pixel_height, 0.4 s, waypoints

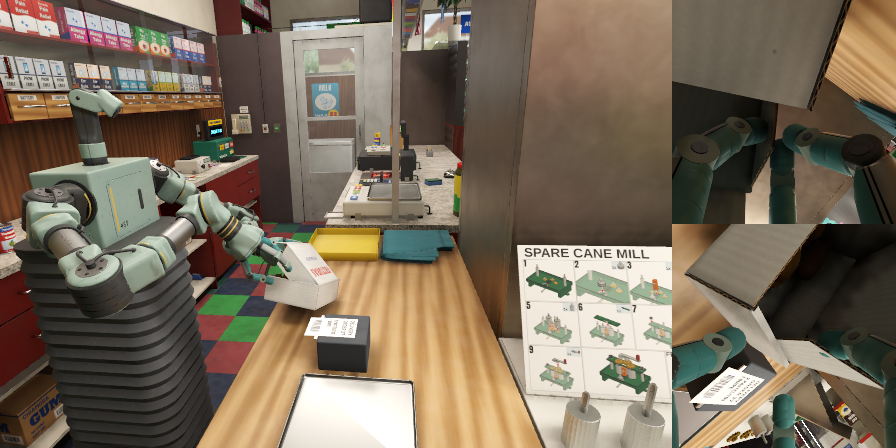R -162 413 941, 65 74 18, 69 -67 25, 58, tips 0 -39 147, 30 17 146, -33 19 147. L -105 476 1147, 96 20 -21, -9 89 45, 7, tips 0 8 145, 15 -13 150, -5 -4 146. Base. Camera 582, -1 30 95, 100 4 0

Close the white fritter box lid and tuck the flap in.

R285283130518490487485t500500500i489496497m500500500 L307259103501499500493t500498499i489510494m503503498 B500500500
